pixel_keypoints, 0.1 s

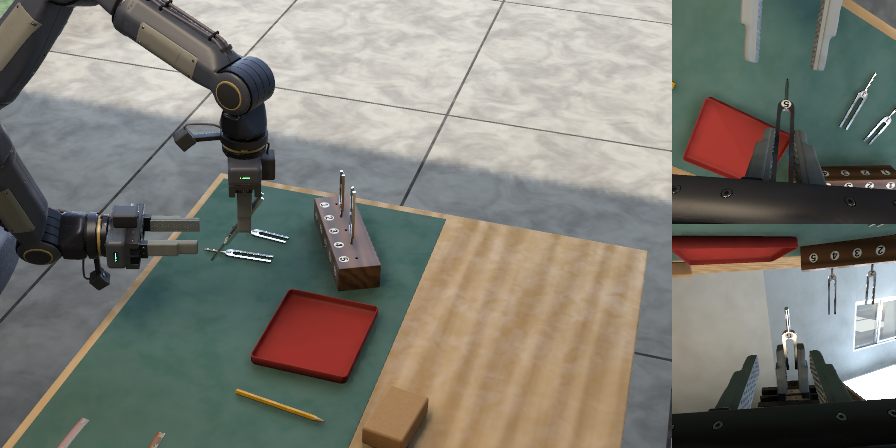R -219 18 1693, 100 0 7, -6 -54 84, 50. L -139 -7 1692, -4 84 55, -9 -55 83, 18. Camera 1084, 2 -84 -54

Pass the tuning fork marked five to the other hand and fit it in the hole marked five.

R264521495343541495345502495 L420377505432473502433484510
